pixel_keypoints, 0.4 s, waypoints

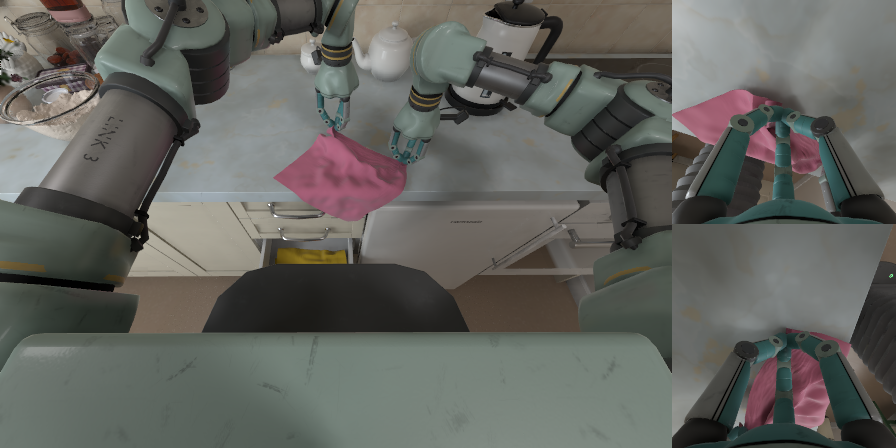R 173 -167 614, 2 47 88, -50 77 -40, 0, tips 0 -2 147, 4 6 145, -7 4 146. L 2 -253 621, 0 50 87, 51 -75 43, 0, tips 0 3 147, 7 -3 147, -6 -5 146. Base. Head 0 60. Camera 1385, 0 -50 -87

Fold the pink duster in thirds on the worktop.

R583326471575376493563405458t500533473i465477461m538478460 L500276499507336518492361481t500467473i460522459m538524460 B500500500
